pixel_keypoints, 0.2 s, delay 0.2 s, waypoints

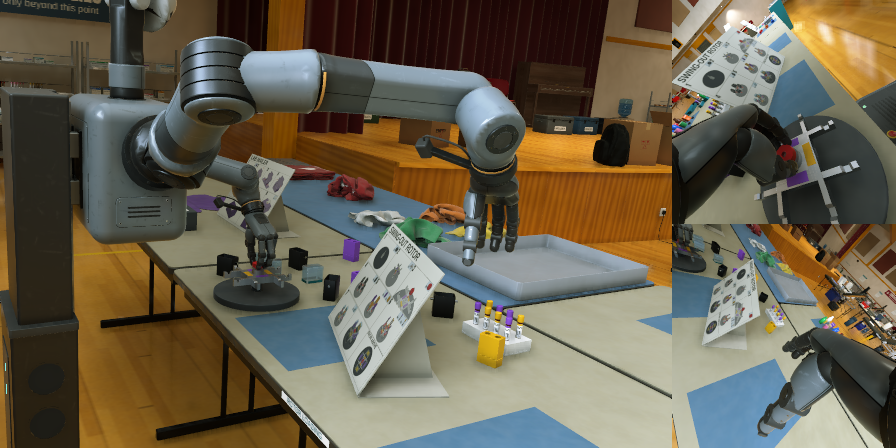R 217 38 981, -8 97 22, 44 -17 88, 96, tips 17 -13 122, 29 106 123, 6 107 125, -18 107 121. L -217 105 1783, -8 97 21, -66 -22 72, 22, tips 18 -28 124, 25 -66 125, 6 -67 124, -14 -42 57. Base. Camera 1425, 8 -97 -23

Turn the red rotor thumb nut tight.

R651421499631549500650525500t500500500 L425492500423553499420557501t499496499i500502499m500503499r500500501 B500500500
